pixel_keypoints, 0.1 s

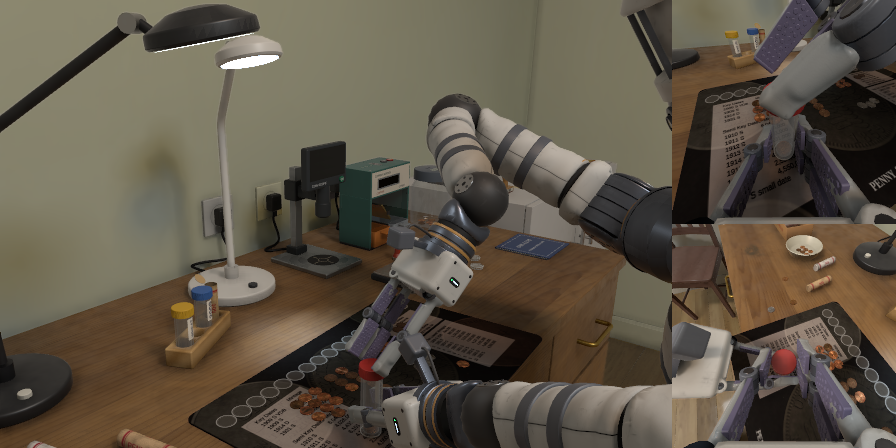R 48 156 733, -57 81 -11, -52 -25 82, 32. L 45 231 752, -45 23 86, 86 -15 49, 25. Camera 474, 0 -96 -29

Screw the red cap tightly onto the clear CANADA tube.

R592575502549710506528686500 L591781500541771492528778508
